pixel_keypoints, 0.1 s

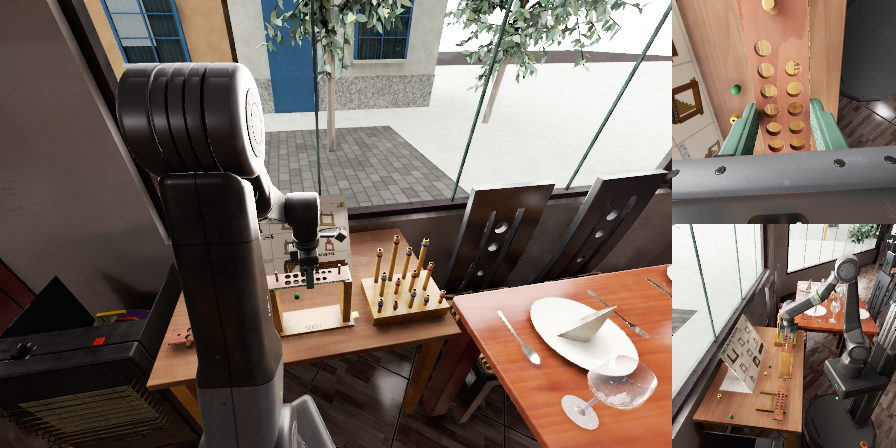R -75 148 743, -1 81 58, 17 58 -80, 48. Base. Camera 766, 0 -81 -59

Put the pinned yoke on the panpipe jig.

R469528502471565497474588508 B500500500
